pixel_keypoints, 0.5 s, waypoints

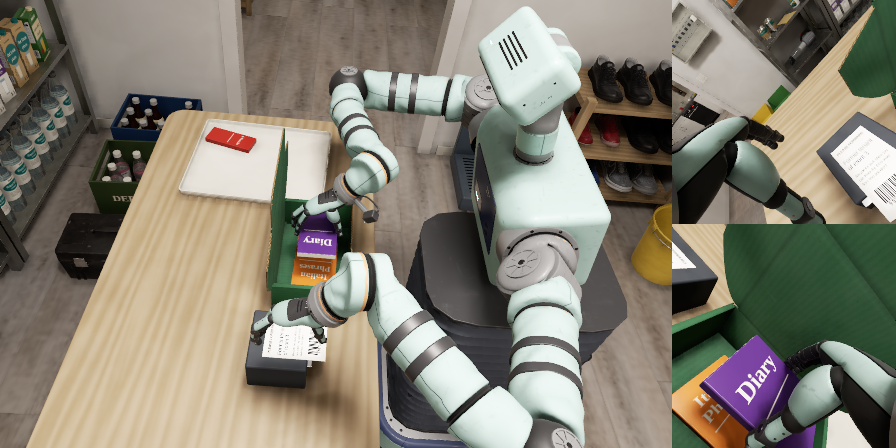R -38 15 1072, -8 67 74, -100 -8 -3, 75, tips 12 -5 105, 18 83 106, 4 83 105. L -71 178 800, -8 67 74, 100 7 4, 81, tips 13 10 103, 18 -89 104, 3 -90 105. Base. Camera 919, 8 -67 -74

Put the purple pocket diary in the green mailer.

R483463519498523517462519518t500524502i500485502m500490500 L455602500 B500500500
